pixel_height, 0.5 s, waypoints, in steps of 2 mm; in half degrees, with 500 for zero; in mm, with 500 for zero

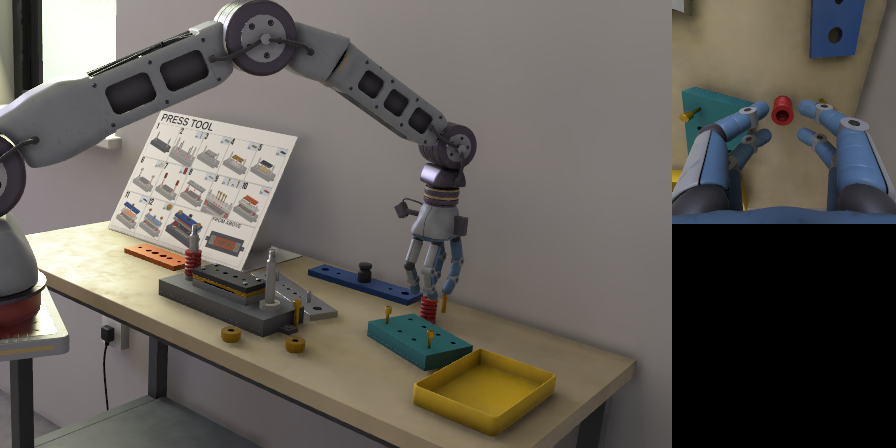R 202 443 1334, 0 100 -1, 62 0 78, 32, tips 18 -24 146, 18 24 147, -18 24 147, -18 -24 146. Camera 1308, 2 25 97, 100 -8 0

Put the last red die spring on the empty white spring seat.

R429297422500500500489t500506500i500494500m500494500r500505500
